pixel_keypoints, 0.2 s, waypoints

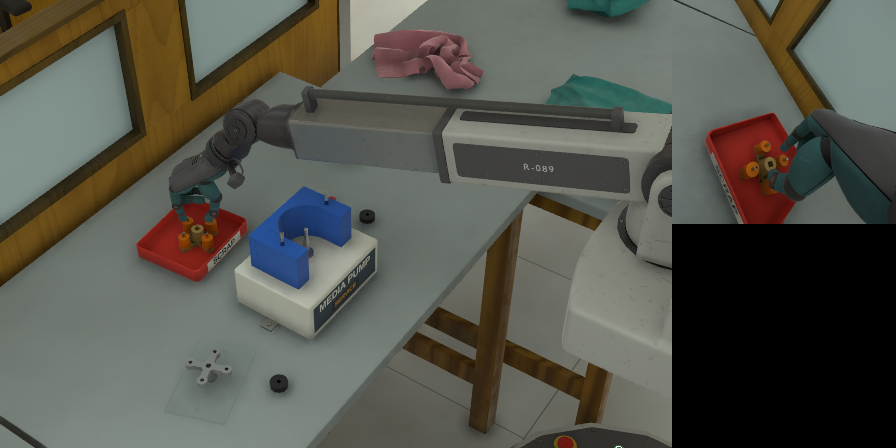R -251 -15 1908, 3 72 69, -100 -2 6, 14, tips 15 25 122, 15 71 123, 6 36 86, -9 32 78, -18 32 70. Base. Camera 1337, -2 -74 -67

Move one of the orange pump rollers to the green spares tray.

R353404500369482499355478501t500501500i500499500m500500501r500500499l500500501 B500500500
